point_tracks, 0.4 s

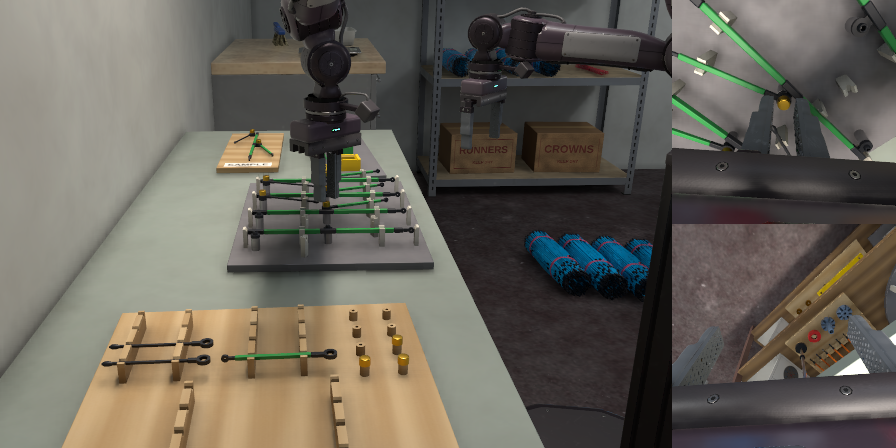R 296 -177 1431, 1 94 35, -63 27 -73, 110. L -16 -52 1134, 0 94 35, -75 23 -62, 18. Base. Camera 412, 0 -94 -35
0: (483.9, 77.0, 1.390)
1: (494.6, 130.7, 1.479)
2: (464.2, 142.4, 1.384)
10: (324.9, 117.6, 1.093)
11: (316.5, 193.4, 1.123)
12: (334.1, 188.7, 1.146)
base: (0.000, 0.000, 0.000)

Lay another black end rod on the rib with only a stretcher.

0: (483.8, 77.0, 1.390)
1: (494.5, 130.8, 1.479)
2: (464.2, 142.4, 1.384)
10: (313.1, 112.5, 1.047)
11: (305.6, 192.0, 1.076)
12: (322.5, 186.6, 1.102)
